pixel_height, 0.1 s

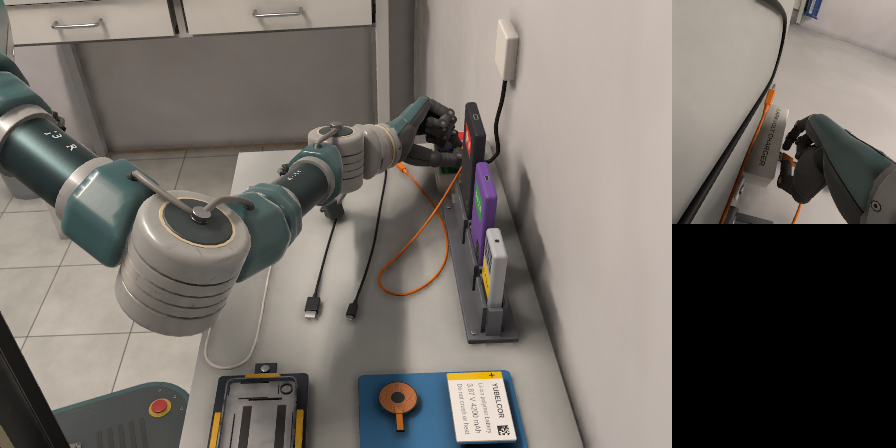R 149 551 834, 93 35 3, 2 -12 99, 5, tips 12 34 106, 19 62 110, 6 45 63, -10 44 55, -22 42 50. Base. Camera 597, -4 63 78, 100 6 0

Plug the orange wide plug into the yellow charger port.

R463149047500500500505t502496500i499504499m500499504r500498504l500499503 B500500500
